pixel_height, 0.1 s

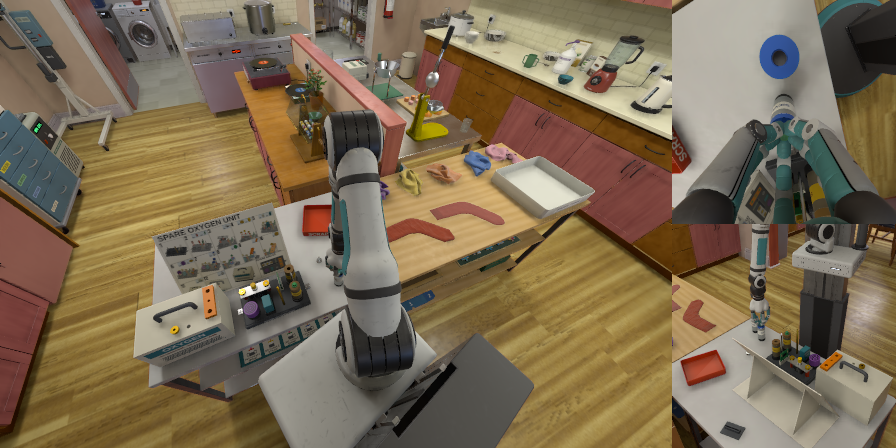R 14 900 505, 0 100 0, -80 0 -59, 8, tips 0 -9 147, 10 -3 146, 7 10 147, -8 11 147, -12 -3 146. Base. Camera 1017, 0 77 64, 100 0 0

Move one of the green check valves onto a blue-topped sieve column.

R338269115500500500505t500521486i475508481m483477480r516478480l525508481 B500500500
